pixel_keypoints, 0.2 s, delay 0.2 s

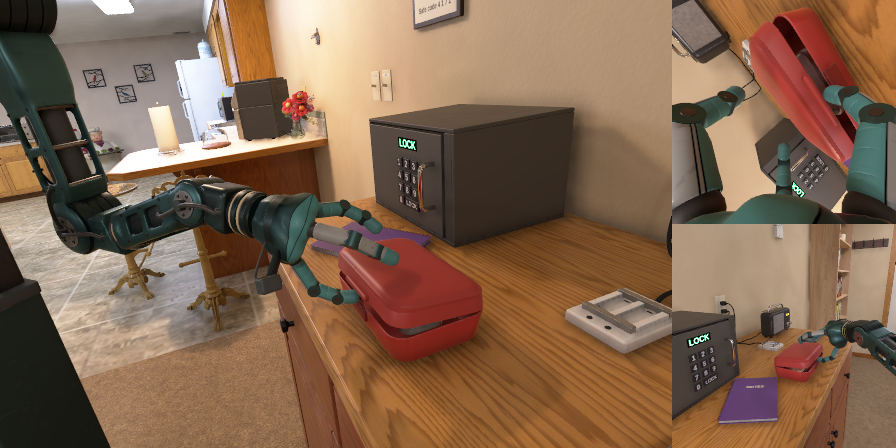R 45 47 513, 90 37 22, -29 13 95, 101, tips 0 -58 152, 52 30 152, -50 29 152. Camera 338, -12 -93 -36

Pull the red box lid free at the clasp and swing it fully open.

R475405462576466475534485469t500500500i499500500m500500500
